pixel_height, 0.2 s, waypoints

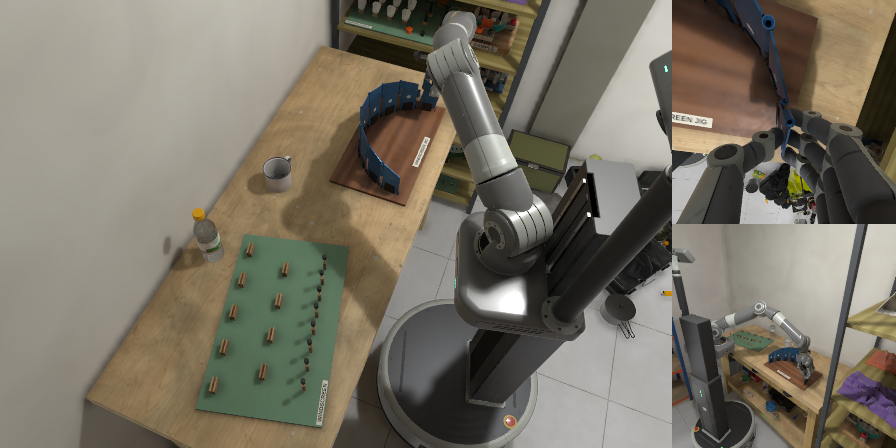R 332 1224 1361, -9 98 15, 22 -13 97, 0, tips 0 -11 175, 30 9 177, 0 9 177, -30 8 178. Base. Camera 1338, 0 83 55, 100 0 0

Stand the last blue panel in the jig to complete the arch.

R430090105498500487500t500516493i500491496m500494497r500490496 B501500500
